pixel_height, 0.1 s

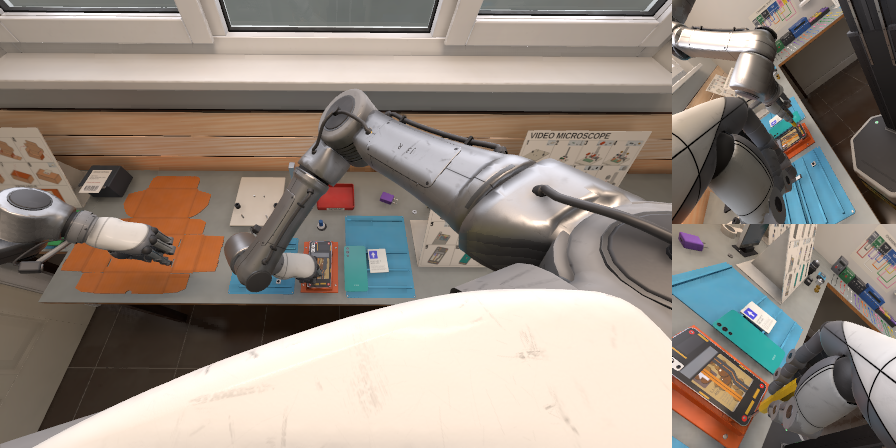R -83 703 231, 4 100 -4, 100 -4 7, 4, tips 17 38 134, 26 59 135, 8 58 135, -11 38 70. L -404 555 218, 17 98 0, -98 17 0, 0, tips 23 -48 87, 19 -52 135, 6 -47 80, -11 -44 71. Base. Head -18 60. Camera 828, 0 87 50, 100 0 0

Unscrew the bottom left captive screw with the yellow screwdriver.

R306274126498539499496t503517494i498491496m499490495r500500500 L165260273t500500500i499500500m500500500r500500500 B500500500 E501500
